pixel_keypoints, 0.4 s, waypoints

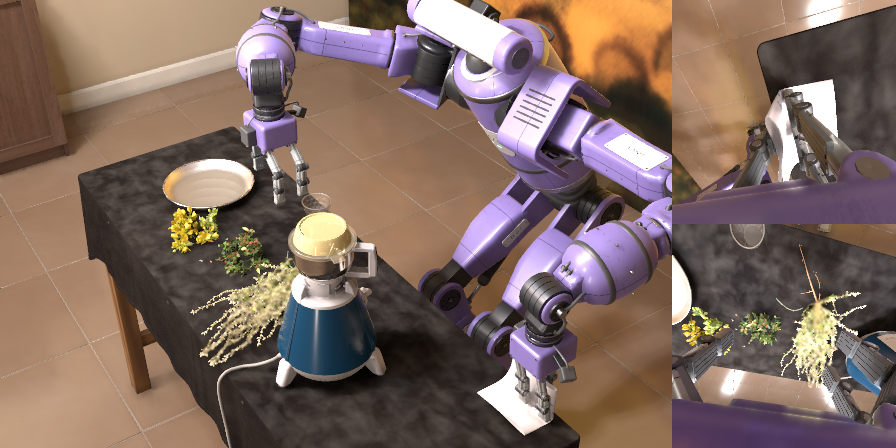R -129 -86 1929, 3 82 58, 53 48 -70, 128. L 372 319 1668, 9 79 61, -84 39 -37, 17. Camera 1256, -3 -82 -58

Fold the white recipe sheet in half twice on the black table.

R434364500 L701693502694767503705757501
